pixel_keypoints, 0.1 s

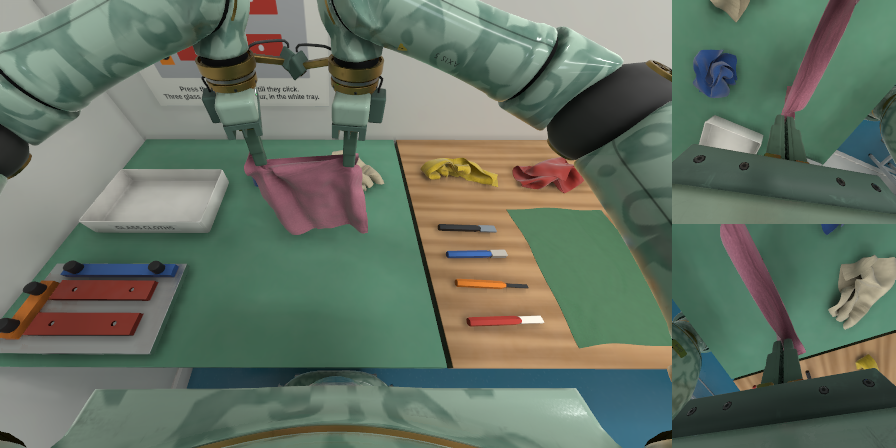R 24 -118 402, -1 58 81, 14 -80 58, 2. L -136 -120 400, 1 57 82, 24 79 -56, 2. Base. Head 0 55. Camera 1292, 0 -57 -82

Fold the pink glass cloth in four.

R516297545511407531513393538 L402294544426405531425392537 B500500500 E499500
